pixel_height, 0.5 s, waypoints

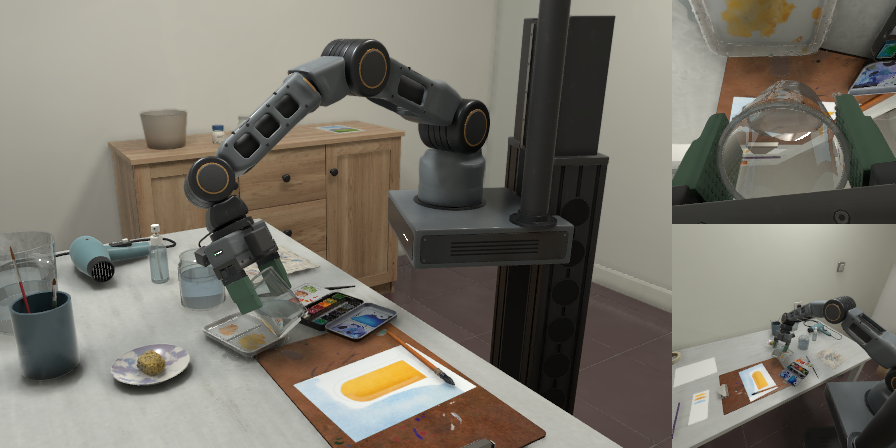R -110 377 827, 44 86 -25, 49 0 87, 66. Camera 469, 0 31 95, 100 0 0

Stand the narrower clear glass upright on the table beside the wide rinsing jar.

R249248162513499525495
